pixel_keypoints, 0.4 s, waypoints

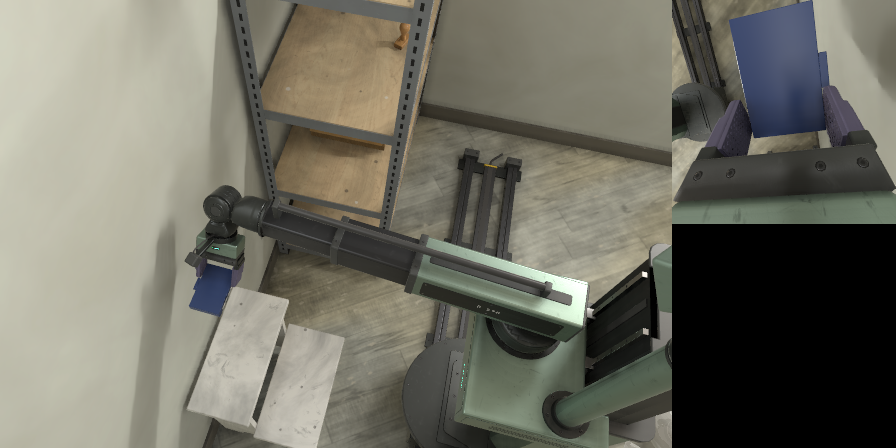R -270 115 1240, -15 86 49, -96 -25 13, 75. Base. Camera 2129, 0 -48 -88

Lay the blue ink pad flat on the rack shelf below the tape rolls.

R429479519438553517405536520
